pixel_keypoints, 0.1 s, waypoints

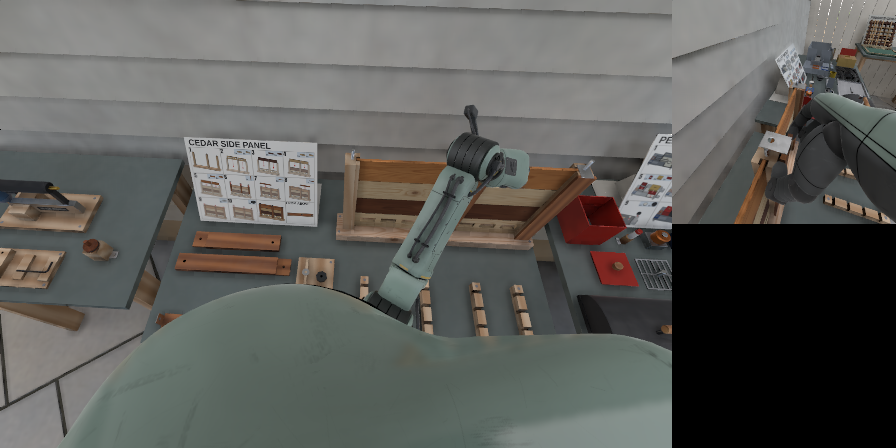R 371 -134 791, 4 -2 100, 100 6 -3, 25, tips 22 26 129, 22 86 131, 8 54 75, -13 51 67. Base. Head -24 60. Camera 1688, 0 -50 -87

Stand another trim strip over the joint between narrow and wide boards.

R667417551638426543649427544t501504498i501495498m500499501r500499500 B500500500 E503500
